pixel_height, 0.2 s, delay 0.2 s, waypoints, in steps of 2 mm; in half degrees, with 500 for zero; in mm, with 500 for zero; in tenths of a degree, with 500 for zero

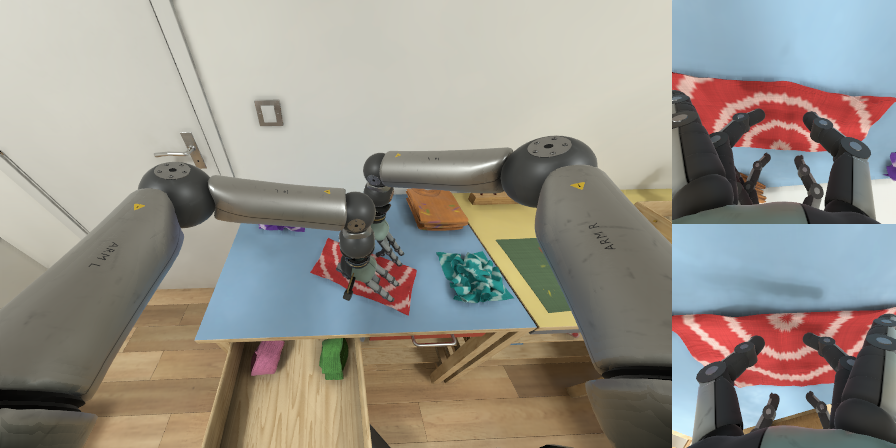R 111 573 478, 0 100 0, 91 0 -41, 44, tips 0 -32 145, 23 99 132, 0 30 147, -23 102 130. L 67 573 366, 10 97 21, -91 1 41, 44, tips 0 32 145, 23 -101 130, 0 -30 147, -23 -103 129. Base. Camera 1403, 0 69 73, 100 0 0

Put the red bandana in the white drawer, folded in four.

R368254404500499500500t500500500i500504496m500500500r500501499 L357282405501500500501t500500500i500498498m500500500r500500500 B500500500
